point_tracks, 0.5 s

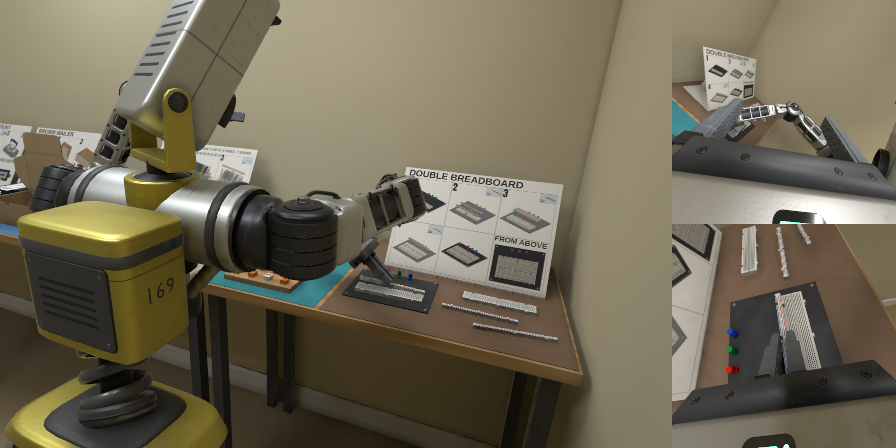R 128 134 1036, 67 74 -6, -37 26 -89, 8. L -225 -255 904, 99 13 -3, -1 -12 -99, 110. Base. Camera 473, 4 -95 -30
0: (353.8, 241.3, 1.043)
1: (387.9, 274.8, 1.049)
2: (385.0, 279.2, 1.024)
10: (177.2, 99.0, 0.908)
11: (223.1, 92.5, 0.840)
12: (238.8, 116.8, 0.969)
base: (0.000, 0.000, 0.000)

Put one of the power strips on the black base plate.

0: (353.5, 243.7, 1.047)
1: (387.3, 277.5, 1.049)
2: (385.2, 280.6, 1.031)
10: (177.2, 99.1, 0.908)
11: (223.0, 92.7, 0.840)
12: (238.7, 116.9, 0.969)
